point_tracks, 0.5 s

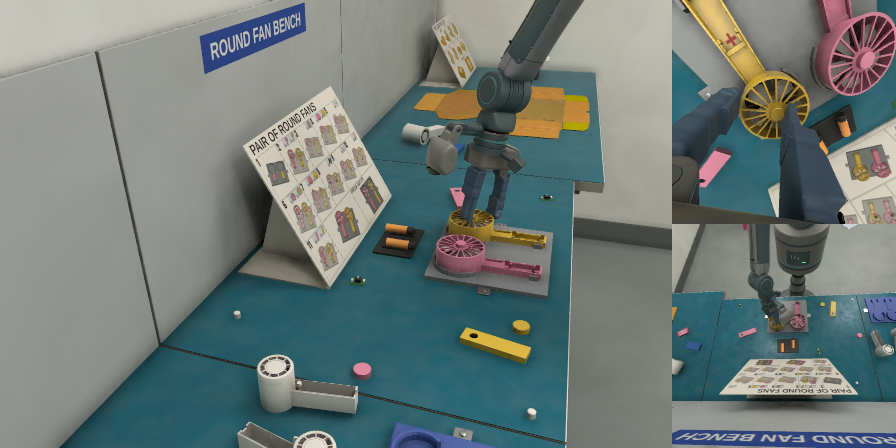R 270 -21 1181, -18 91 38, -90 0 -43, 52. Base. Camera 594, -3 -89 -46
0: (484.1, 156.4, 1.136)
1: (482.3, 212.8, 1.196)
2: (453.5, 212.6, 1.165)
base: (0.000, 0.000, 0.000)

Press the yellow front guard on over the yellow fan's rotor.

0: (483.9, 162.9, 1.140)
1: (480.6, 218.7, 1.200)
2: (455.1, 218.8, 1.172)
